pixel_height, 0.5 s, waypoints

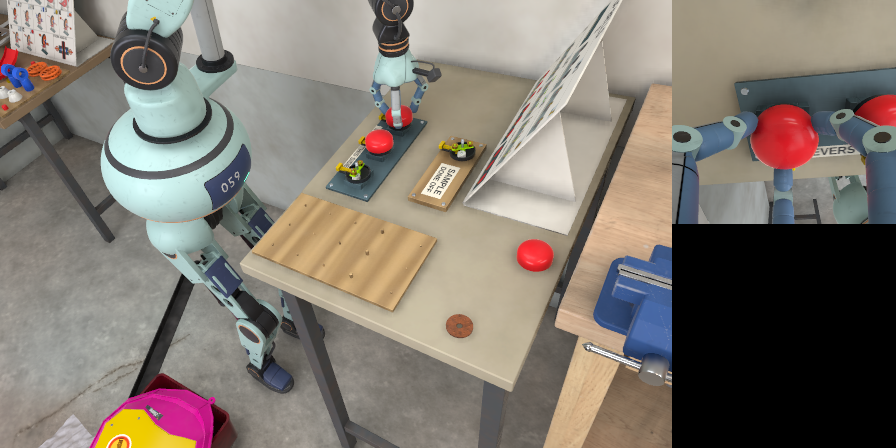R 28 702 975, 0 100 0, -92 0 -39, 52, tips 0 -33 147, 29 17 146, -31 17 147. Base. Camera 744, -11 72 68, 99 16 0

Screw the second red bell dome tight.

R398111043499481500507t500495500i504502500m496502500
